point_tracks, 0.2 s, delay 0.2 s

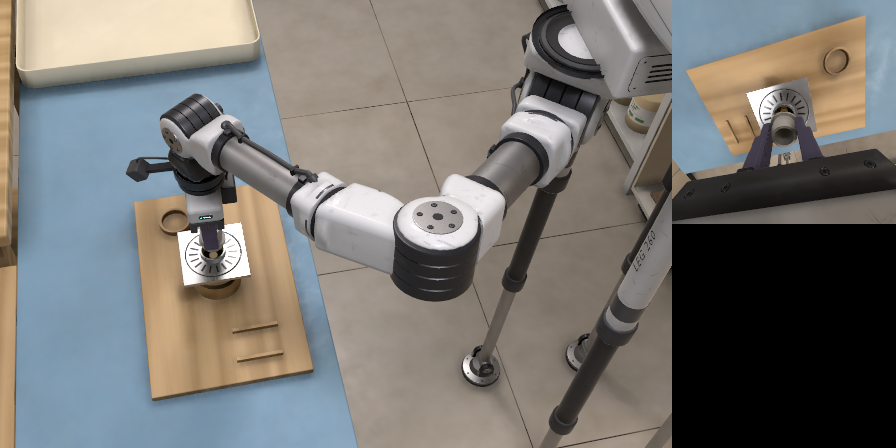R -186 10 1251, -2 60 80, -18 -79 59, 31. Base. Camera 1156, 2 -60 -80
0: (200.2, 177.8, 1.155)
1: (210.2, 244.2, 1.236)
2: (207.0, 216.4, 1.267)
base: (0.000, 0.000, 0.000)

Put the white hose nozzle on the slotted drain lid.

0: (199.8, 186.8, 1.172)
1: (208.8, 243.3, 1.262)
2: (207.5, 232.4, 1.274)
